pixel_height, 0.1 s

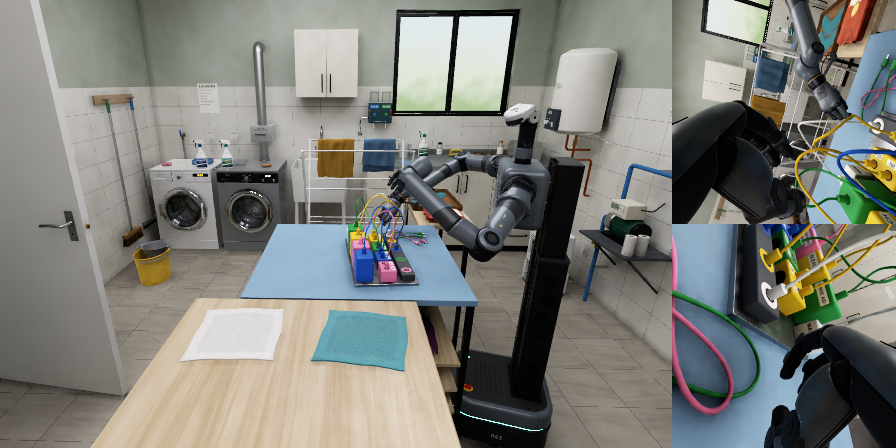R 248 687 1901, -42 90 11, -50 -13 -86, 16, tips 17 24 108, 26 69 109, 6 44 75, -13 40 67. L 238 416 1542, -54 75 38, -29 26 -92, 36, tips 17 -20 124, 26 -73 125, 6 -73 125, -15 -73 121. Base. Camera 736, 0 34 94, 100 0 0

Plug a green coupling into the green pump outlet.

R384228021500498500501t499499499i500500500m500500500r500500500 L394190320500500500499t500500500i500499500m500500500r500500500 B500500500
